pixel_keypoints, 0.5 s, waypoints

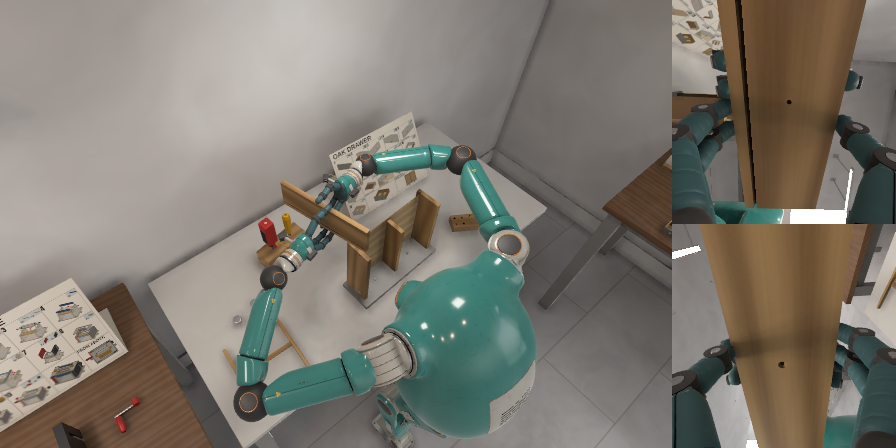R -46 -37 1261, -60 64 -48, 2 61 80, 88, tips 0 -53 146, 12 52 147, -12 52 147. L -24 -8 1239, 60 -65 47, -1 -60 -80, 94, tips 0 57 146, 12 -54 147, -12 -54 147. Base. Camera 1403, -2 -60 -80

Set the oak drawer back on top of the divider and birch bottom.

R508443500483464504484494495t500543491i500463495m500464495 L465536500490473494491514505t500507500i500490500m500490500 B500500500
